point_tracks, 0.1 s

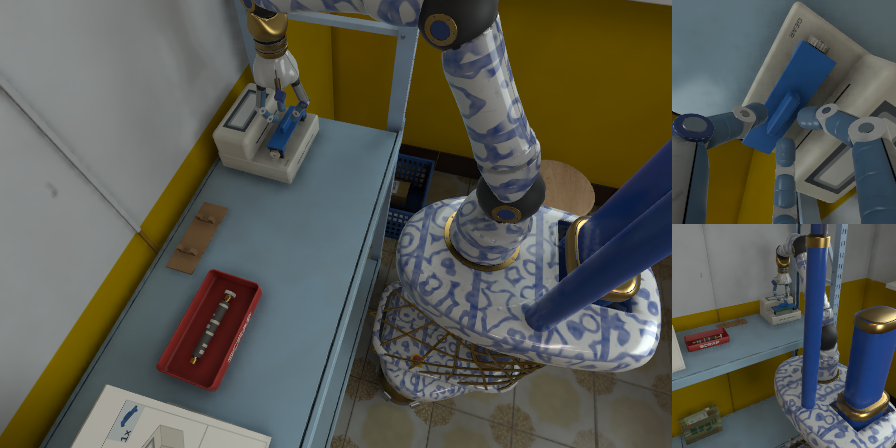R -114 -242 828, 2 53 85, -94 -27 19, 28, tips 0 -24 146, 17 12 145, -18 12 146. Base. Camera 715, -2 -52 -85
0: (273.6, 62.8, 0.727)
1: (292.6, 114.1, 0.824)
2: (272.4, 109.5, 0.833)
3: (0.000, -0.024, 0.146)
4: (0.017, 0.012, 0.145)
5: (-0.018, 0.012, 0.146)
base: (0.000, 0.000, 0.000)

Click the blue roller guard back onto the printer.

0: (281.0, 46.6, 0.689)
1: (306.7, 103.6, 0.784)
2: (272.6, 95.8, 0.799)
3: (0.000, -0.038, 0.146)
4: (0.033, 0.019, 0.146)
5: (-0.033, 0.019, 0.147)
